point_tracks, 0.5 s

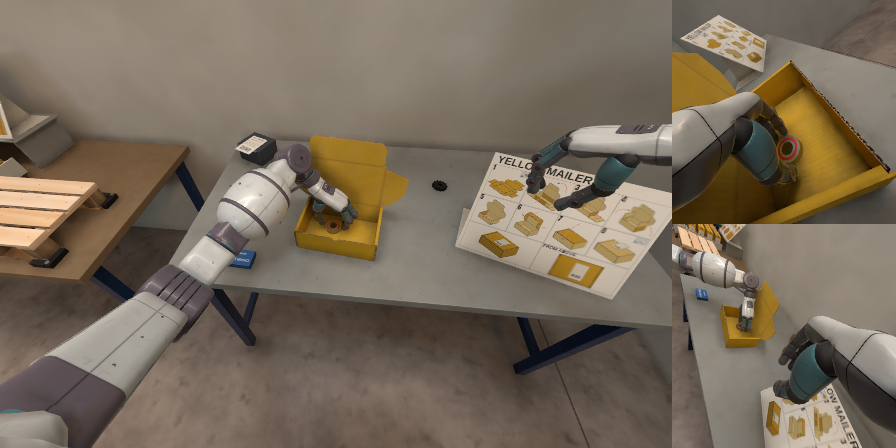R 405 -59 501, -9 57 82, -59 -69 42, 30, tips 21 33 153, 30 83 154, 6 83 155. L -9 -5 886, 1 61 79, -98 -15 14, 58, tips 21 -18 153, 30 -98 155, 5 -97 154. Base. Head 3 49. Camera 1497, 0 -65 -76
0: (609.2, 139.0, 0.403)
1: (562.4, 200.4, 0.491)
2: (537.8, 183.3, 0.511)
3: (0.021, 0.033, 0.153)
4: (0.030, 0.083, 0.154)
5: (0.006, 0.083, 0.155)
10: (331.5, 196.6, 0.792)
11: (320.9, 219.7, 0.892)
12: (343.9, 223.3, 0.881)
13: (0.021, -0.018, 0.153)
14: (0.030, -0.098, 0.155)
15: (0.005, -0.097, 0.154)
base: (0.000, 0.000, 0.000)
head: (0.060, 0.859)

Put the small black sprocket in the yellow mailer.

0: (562.4, 132.0, 0.464)
1: (533.2, 193.1, 0.544)
2: (504.6, 167.3, 0.583)
3: (0.021, 0.017, 0.153)
4: (0.030, 0.099, 0.154)
5: (0.005, 0.099, 0.155)
10: (330.4, 177.0, 0.724)
11: (319.1, 204.4, 0.824)
12: (344.0, 208.1, 0.813)
14: (0.030, -0.097, 0.154)
15: (0.005, -0.096, 0.154)
